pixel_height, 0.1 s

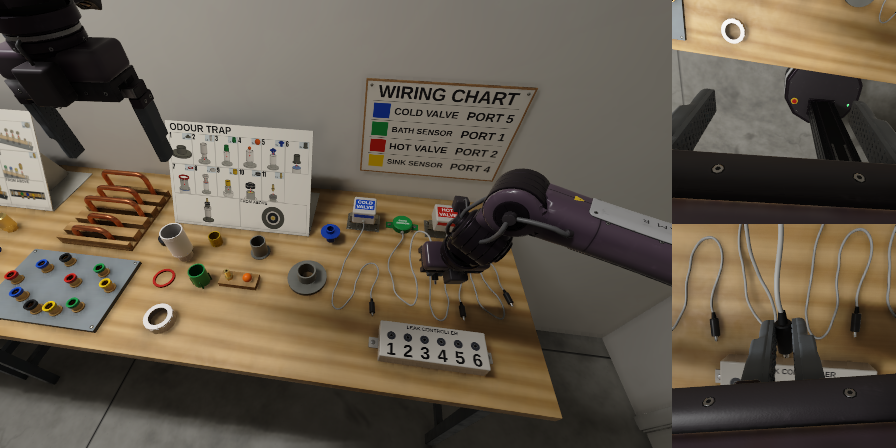R 210 550 362, -3 94 34, 100 3 0, 12. L -278 229 334, 0 100 0, 100 0 -7, 110. Base. Camera 715, 0 75 67, 100 0 0

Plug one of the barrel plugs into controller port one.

R436262199518498501488 L116147486 B500500500
